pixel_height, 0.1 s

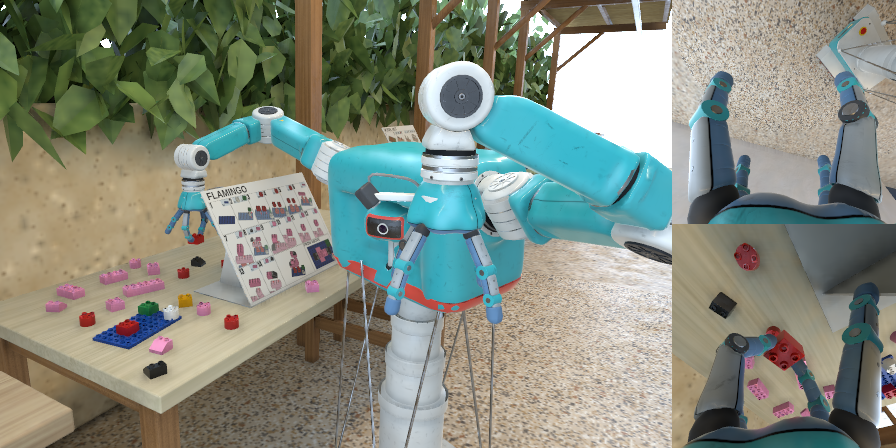R -376 363 1320, 0 100 -1, -30 -1 -95, 27, tips 0 -20 122, 88 0 116, 0 20 123, -88 0 115. L 123 208 537, 0 100 0, -58 0 82, 126, tips 0 73 123, 73 0 123, 0 -73 123, -73 0 123. Base. Camera 482, 0 24 97, 100 -1 0

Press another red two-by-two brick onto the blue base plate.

R179236127500475500485t500509496i496500502m500487494r506500504 L440290274 B500500500
